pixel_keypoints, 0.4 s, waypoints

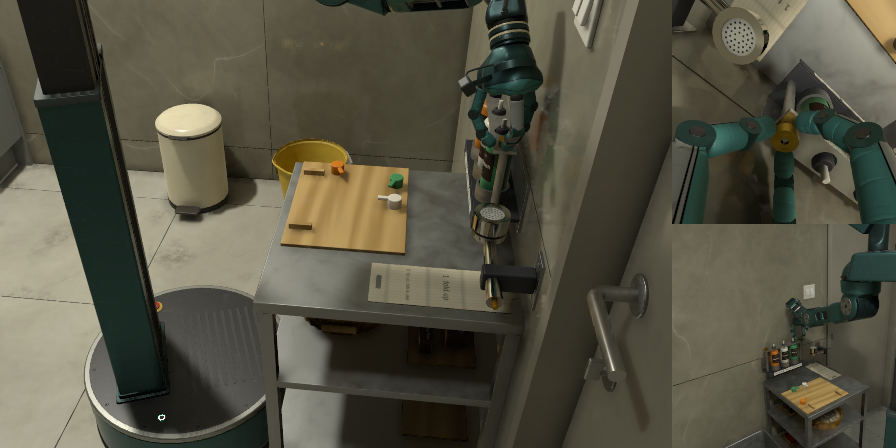R 274 -137 1081, 7 82 57, -9 -56 82, 26, tips 0 -17 148, 18 10 153, -23 13 152. Base. Camera 773, 1 -80 -60

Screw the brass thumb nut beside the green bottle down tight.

R665256498669368500663353494t500502500i493496497m503499500 B500500501
